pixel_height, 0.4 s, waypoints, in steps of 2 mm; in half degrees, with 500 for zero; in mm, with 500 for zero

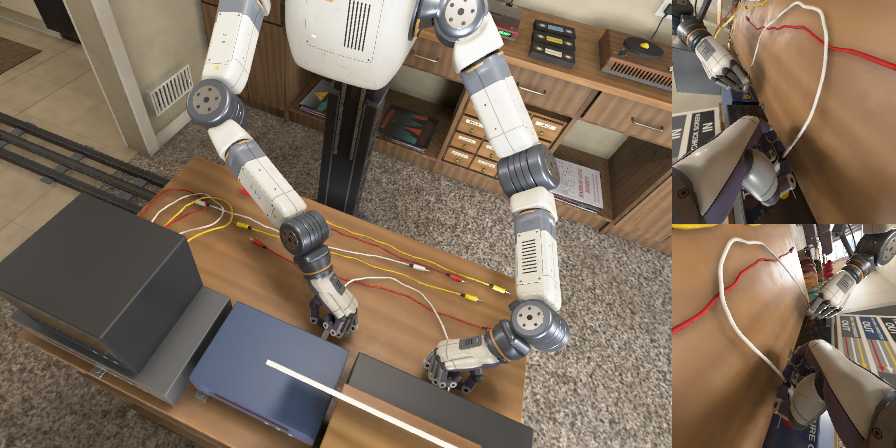R 62 751 296, -20 85 -49, 92 0 -38, 5, tips 17 33 106, 18 62 108, 6 44 74, -10 40 66, -22 39 59. L 292 750 194, -9 84 -54, 91 -14 -38, 4, tips 17 -33 107, 18 -61 108, 6 -43 74, -10 -40 66, -21 -39 59. Camera 1572, 8 79 61, 99 -10 0

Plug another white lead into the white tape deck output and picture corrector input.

R327331411500500500495t500504500i501491500m500500500r500500500l500500499 L444387411500500500501t500501500i500500500m500500500l499500500
